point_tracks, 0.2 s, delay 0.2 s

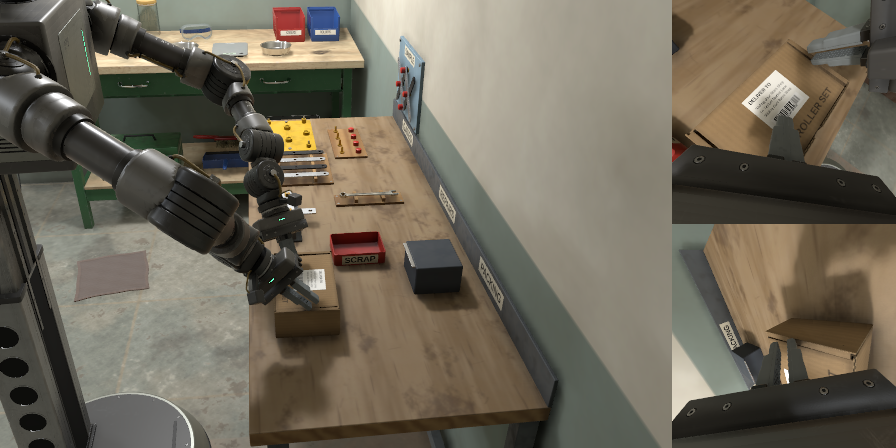R -54 158 1289, 70 57 44, -71 64 29, 11. L -93 94 1399, 34 94 -8, -85 27 -46, 0. Base. Camera 1742, 1 -86 -52
0: (265.4, 268.6, 1.236)
1: (314.1, 295.1, 1.284)
2: (303.6, 304.3, 1.293)
10: (275.6, 214.9, 1.408)
11: (289.3, 266.6, 1.394)
12: (297.2, 263.9, 1.404)
base: (0.000, 0.000, 0.000)

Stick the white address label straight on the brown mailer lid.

0: (266.1, 270.5, 1.236)
1: (314.8, 297.0, 1.285)
2: (303.9, 306.4, 1.294)
10: (276.3, 211.7, 1.408)
11: (289.8, 263.5, 1.395)
12: (297.7, 260.8, 1.404)
